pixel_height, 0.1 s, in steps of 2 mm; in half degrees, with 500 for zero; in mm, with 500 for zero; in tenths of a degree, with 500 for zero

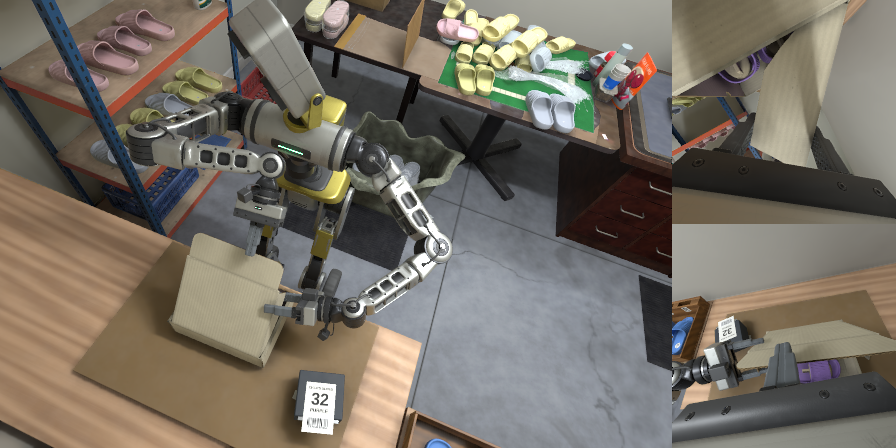R -113 807 458, -19 65 -74, -96 2 27, 0. L -54 944 386, -97 19 17, -25 -66 -71, 70. Base. Camera 1912, 9 82 56, 99 -11 0

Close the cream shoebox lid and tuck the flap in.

R256256539499499503500 L273302483500500500496 B500500500
